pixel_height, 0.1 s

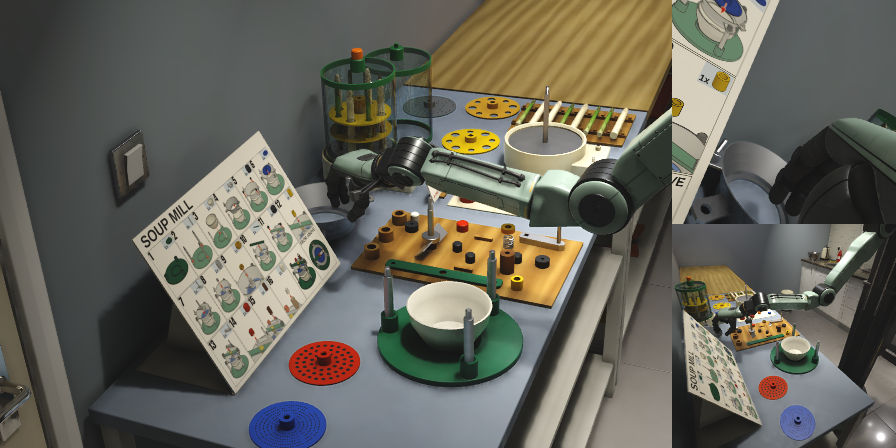R -36 971 1790, -19 93 32, -49 -37 79, 26, tips 19 34 148, 30 79 150, 8 79 150, -14 48 80. Base. Camera 1059, -3 49 87, 100 6 0

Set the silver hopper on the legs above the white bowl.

R344207080500500501499t500499500i500500500m500501500r500500499 B500500500
